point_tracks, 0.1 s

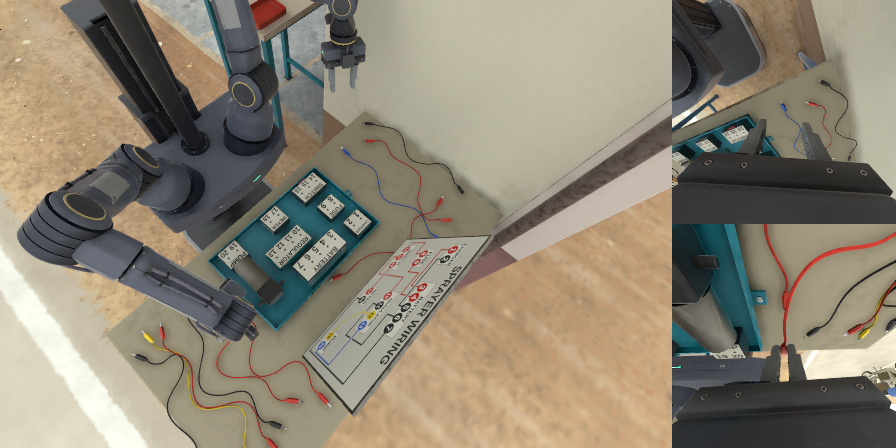R -314 183 840, -51 -1 86, -59 74 -33, 10. L 19 -402 951, 0 55 84, 95 -25 16, 50. Base. Camera 946, 5 -38 -93
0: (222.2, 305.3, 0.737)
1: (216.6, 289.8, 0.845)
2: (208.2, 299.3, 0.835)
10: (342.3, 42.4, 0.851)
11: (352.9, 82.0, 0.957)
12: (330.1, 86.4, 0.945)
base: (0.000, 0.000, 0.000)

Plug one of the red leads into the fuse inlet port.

0: (209.6, 302.8, 0.685)
1: (209.7, 293.8, 0.797)
2: (203.9, 300.8, 0.790)
10: (342.3, 42.5, 0.851)
11: (352.9, 82.1, 0.957)
12: (330.1, 86.5, 0.945)
